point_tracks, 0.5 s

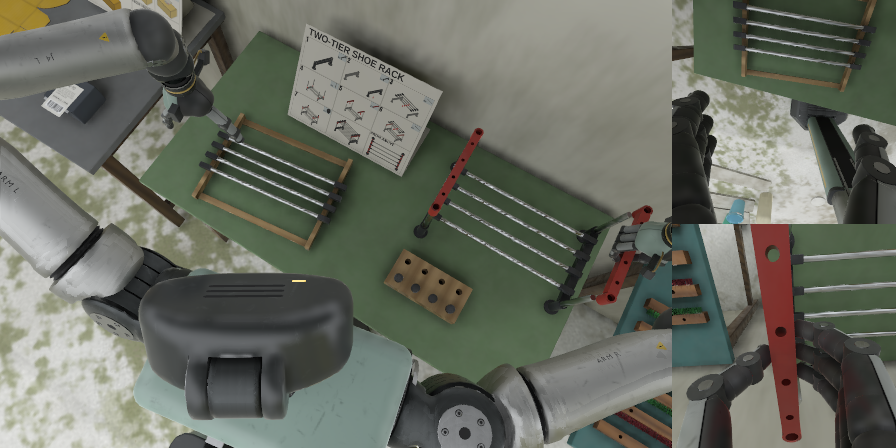R 677 67 1013, 1 29 96, -85 -50 15, 16, tips 0 -18 144, 23 16 147, 0 16 146, -23 16 146. L -274 -206 917, 0 29 96, 93 34 -11, 126, tips 0 76 145, 23 -74 147, 0 -74 147, -23 -74 147. Base. Camera 1260, -1 -29 -96
0: (665.1, 239.0, 0.898)
1: (635.6, 256.2, 1.010)
2: (620.5, 248.2, 1.015)
3: (0.000, -0.018, 0.144)
4: (0.023, 0.016, 0.147)
5: (0.000, 0.016, 0.146)
6: (-0.023, 0.016, 0.146)
10: (185.2, 91.3, 0.803)
11: (236.0, 135.6, 0.910)
12: (173.0, 113.5, 0.925)
13: (0.000, 0.076, 0.145)
14: (0.023, -0.074, 0.147)
15: (0.000, -0.074, 0.147)
16: (-0.023, -0.074, 0.147)
base: (0.000, 0.000, 0.000)

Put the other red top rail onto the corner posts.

0: (660.0, 237.8, 0.902)
1: (627.0, 252.8, 1.016)
2: (618.2, 247.9, 1.019)
3: (0.000, 0.001, 0.136)
4: (0.023, 0.005, 0.143)
5: (0.000, 0.005, 0.142)
6: (-0.023, 0.006, 0.143)
10: (185.1, 91.2, 0.803)
11: (235.9, 135.5, 0.910)
12: (173.0, 113.5, 0.925)
